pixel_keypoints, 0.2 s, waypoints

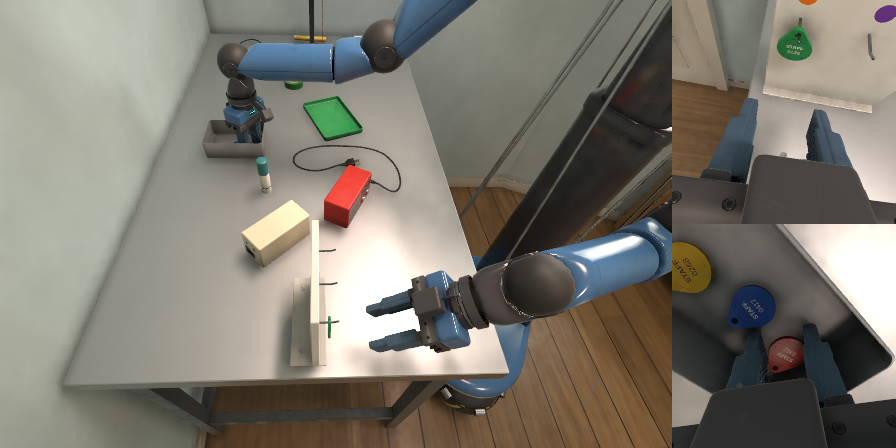R -226 -213 919, -4 62 79, 53 -65 54, 32. L 64 156 518, -81 37 45, -3 -80 60, 43. Base. Camera 615, 4 -62 -79

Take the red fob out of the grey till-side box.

R403299469406370475417356471 L628618493550597512546655516 B500500500
